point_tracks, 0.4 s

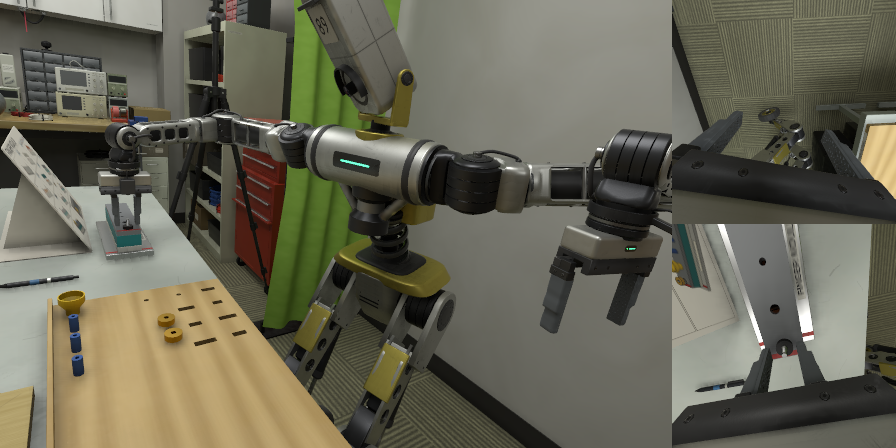R -530 -10 998, -11 95 30, 82 -8 57, 34. L 326 122 514, -11 95 30, -94 0 -33, 110. Base. Camera 441, 11 -95 -30
0: (123.9, 172.3, 0.962)
1: (114.1, 219.8, 0.982)
2: (138.1, 218.1, 1.013)
10: (613.7, 230.0, 0.478)
11: (546.6, 320.5, 0.492)
12: (619.3, 312.9, 0.535)
base: (0.000, 0.000, 0.000)

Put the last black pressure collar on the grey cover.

0: (109.5, 160.3, 0.881)
1: (97.5, 212.0, 0.902)
2: (127.1, 211.1, 0.931)
10: (613.8, 230.0, 0.478)
11: (546.7, 320.6, 0.492)
12: (619.3, 313.0, 0.535)
